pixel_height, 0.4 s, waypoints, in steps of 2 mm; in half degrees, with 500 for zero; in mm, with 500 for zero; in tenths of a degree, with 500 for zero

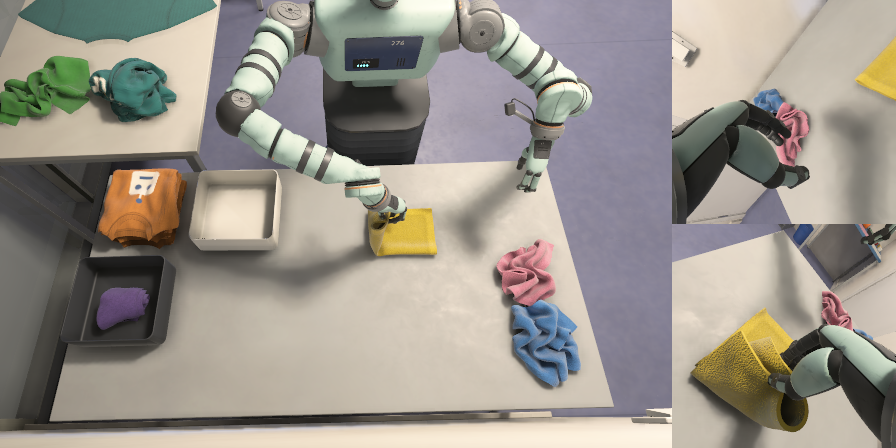R 97 928 452, -17 98 0, 98 17 0, 1, tips 14 34 103, 18 47 105, 3 48 104. L 409 836 509, 0 100 9, 7 -9 99, 39, tips 13 -14 104, 18 -65 105, 3 -65 105. Base. Camera 1797, -3 91 42, 100 3 0

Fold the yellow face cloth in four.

R399217432500500511499t501512495i499492497m500496498 L520175480500500500499t500500500i500499500m500500500 B500500500
